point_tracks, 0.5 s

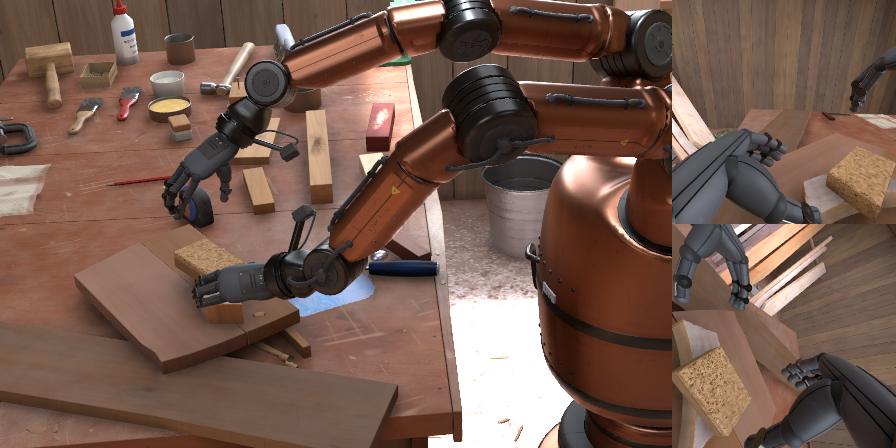R -209 -31 1730, -21 75 63, -76 28 -58, 76, tips 13 -5 104, 18 84 106, 4 84 106, -11 84 102. L -160 88 1639, -31 18 93, 93 -13 34, 69, tips 13 2 104, 18 -80 105, 3 -80 105, -10 -81 102. Camera 985, -6 -88 -48
0: (210.4, 141.0, 1.654)
1: (225.3, 194.6, 1.758)
2: (173.3, 211.2, 1.702)
3: (0.013, -0.005, 0.104)
4: (0.018, 0.084, 0.106)
5: (0.004, 0.084, 0.106)
6: (-0.011, 0.084, 0.102)
10: (245.2, 271.3, 1.527)
11: (254.7, 278.7, 1.654)
12: (196.1, 287.5, 1.624)
13: (0.013, 0.002, 0.104)
14: (0.018, -0.080, 0.105)
15: (0.003, -0.080, 0.105)
16: (-0.010, -0.081, 0.102)

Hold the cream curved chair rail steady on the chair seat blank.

0: (210.4, 141.4, 1.655)
1: (225.3, 194.9, 1.758)
2: (173.5, 211.6, 1.702)
4: (0.018, 0.084, 0.105)
10: (249.2, 264.1, 1.501)
11: (258.8, 272.2, 1.628)
12: (199.2, 280.9, 1.598)
15: (0.004, -0.081, 0.105)
